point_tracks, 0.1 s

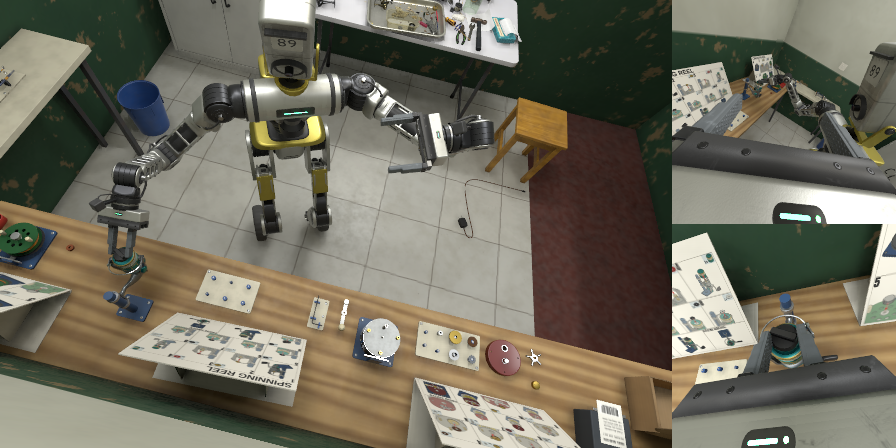R -588 74 939, -19 97 14, -98 -19 -2, 35. L 124 -182 793, -99 11 0, -11 -96 25, 110. Base. Camera 1161, 11 -44 -89
0: (124.0, 207.1, 0.922)
1: (129.6, 252.0, 0.940)
2: (109.6, 248.3, 0.939)
10: (440.5, 138.3, 0.793)
11: (384.7, 119.0, 0.809)
12: (393.0, 170.2, 0.777)
base: (0.000, 0.000, 0.000)

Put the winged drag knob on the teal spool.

0: (124.7, 207.8, 0.926)
1: (129.6, 252.4, 0.943)
2: (110.9, 248.9, 0.942)
10: (440.5, 138.3, 0.793)
11: (384.7, 119.1, 0.809)
12: (393.0, 170.2, 0.777)
